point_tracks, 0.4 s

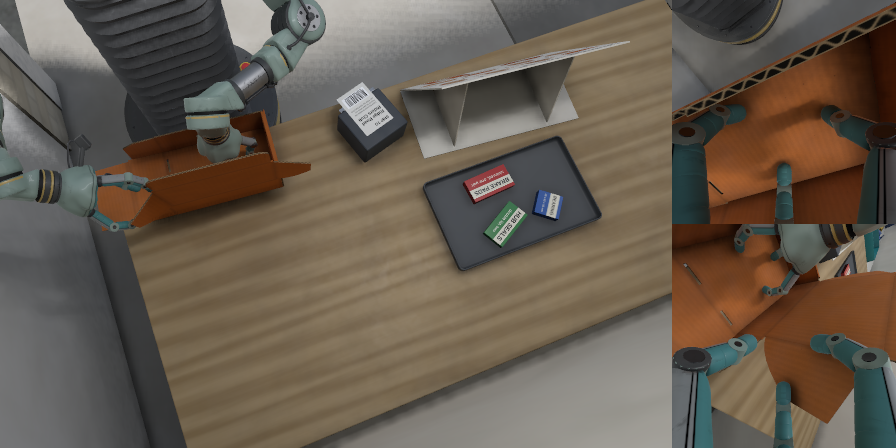R -388 -52 1038, 75 9 66, 52 54 -66, 65, tips 0 -40 146, 34 20 146, -36 20 147. L -251 -146 1216, -4 27 96, 93 -35 13, 87, tips 0 52 146, 46 -26 146, -44 -25 147. Base. Camera 1956, 2 -27 -96
0: (73.5, 189.0, 0.959)
1: (133.0, 186.2, 1.066)
2: (144.8, 208.0, 1.010)
3: (0.000, -0.040, 0.146)
4: (0.034, 0.020, 0.146)
5: (-0.036, 0.020, 0.147)
10: (217.4, 138.1, 1.101)
11: (248.7, 152.5, 1.223)
12: (204.5, 168.0, 1.209)
13: (0.000, 0.052, 0.146)
14: (0.046, -0.026, 0.146)
15: (-0.044, -0.025, 0.147)
base: (0.000, 0.000, 0.000)

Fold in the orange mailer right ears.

0: (68.7, 174.3, 0.981)
1: (127.4, 172.9, 1.088)
2: (138.8, 193.7, 1.032)
4: (0.035, 0.020, 0.147)
5: (-0.035, 0.023, 0.147)
10: (217.9, 140.2, 1.113)
11: (250.5, 153.1, 1.236)
12: (204.7, 169.6, 1.223)
13: (0.000, 0.051, 0.147)
14: (0.045, -0.029, 0.148)
15: (-0.050, -0.032, 0.148)
